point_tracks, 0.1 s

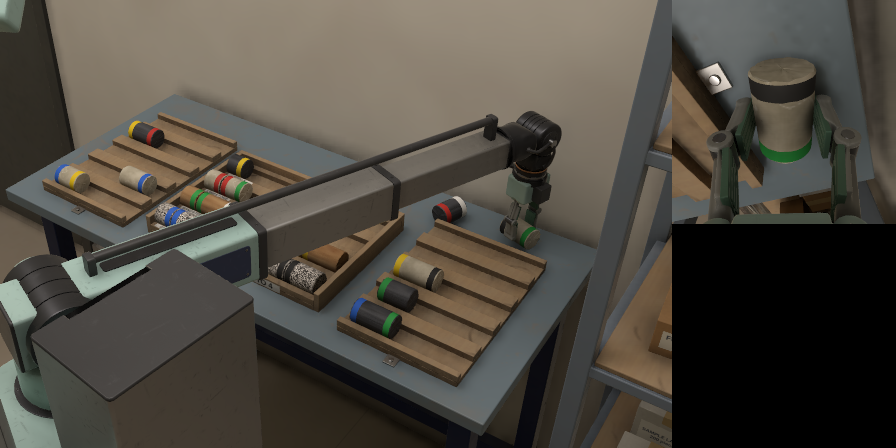R 385 8 1795, -1 80 60, 80 -35 49, 47. Base. Camera 1082, 1 -80 -60
0: (527.8, 179.0, 1.723)
1: (508.3, 232.5, 1.778)
2: (530.4, 221.2, 1.811)
base: (0.000, 0.000, 0.000)

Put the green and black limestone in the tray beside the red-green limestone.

0: (528.6, 159.4, 1.696)
1: (510.5, 213.2, 1.755)
2: (529.6, 204.2, 1.781)
